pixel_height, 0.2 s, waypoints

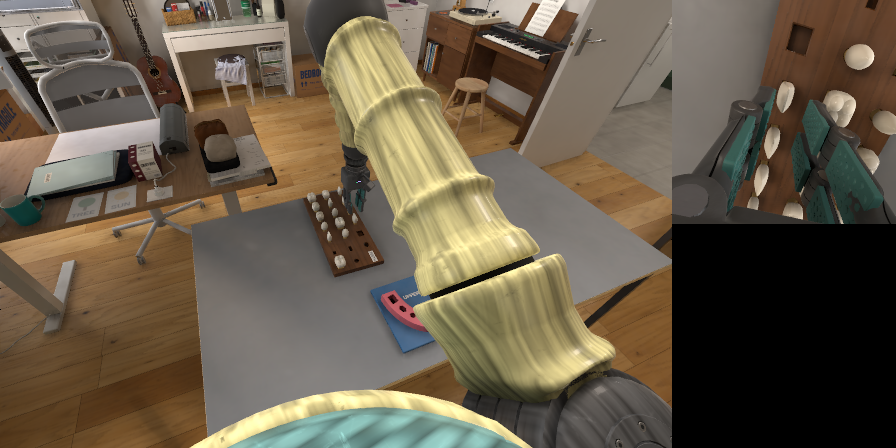R 61 716 810, 0 100 -1, -95 0 -30, 27. Base. Head -30 45. Camera 810, 0 71 71, 100 0 0

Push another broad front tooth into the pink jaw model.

R353205087501498501500 B500500500 E499500
